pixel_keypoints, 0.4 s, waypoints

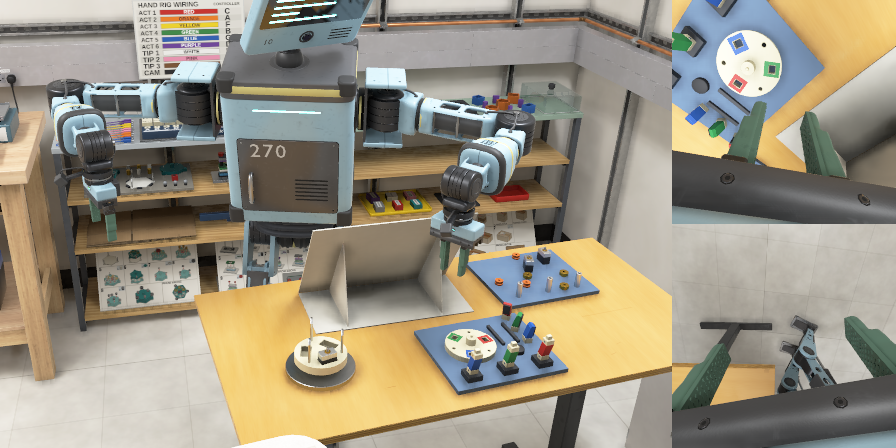R -567 5 1852, -3 89 45, -55 -39 74, 110. L 267 99 1732, -2 90 45, -77 -30 56, 34. Base. Camera 1074, 2 -89 -45

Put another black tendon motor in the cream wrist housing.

R264434500 L673476532655540529677548533
